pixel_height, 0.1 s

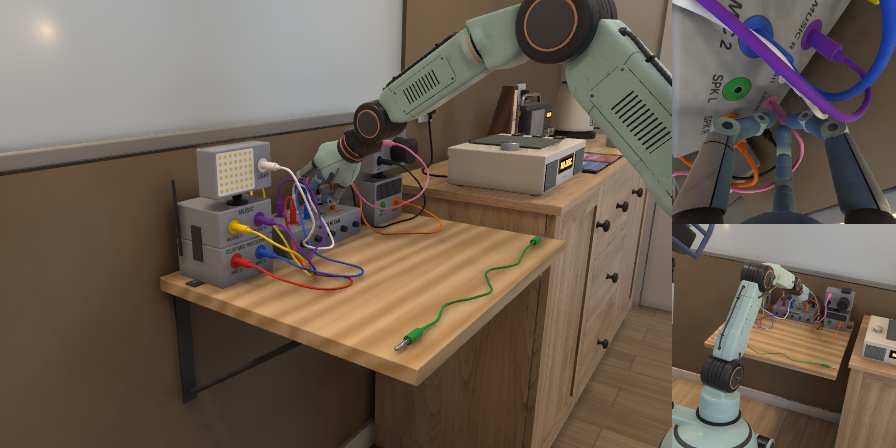R -54 253 1140, -53 63 57, -52 -77 37, 8, tips 0 -18 147, 10 5 145, -6 3 142. Base. Camera 348, 0 28 96, 100 0 0

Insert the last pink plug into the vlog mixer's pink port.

R310194085499500499492i492495496m510495494 B500500500
